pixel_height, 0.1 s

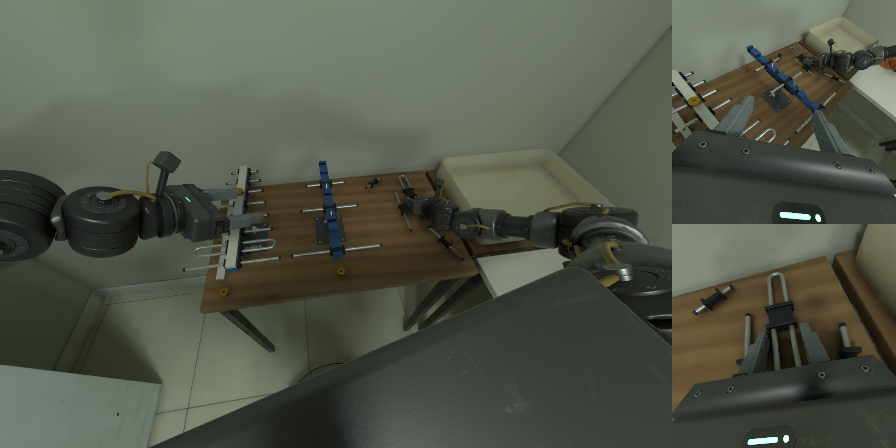R 296 663 621, -12 54 83, 99 0 14, 44. L -187 364 324, 59 53 61, 72 0 -70, 80. Base. Head -21 53. Camera 684, 0 80 60, 100 0 0

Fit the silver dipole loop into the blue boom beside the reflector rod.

R413198020 L243205320
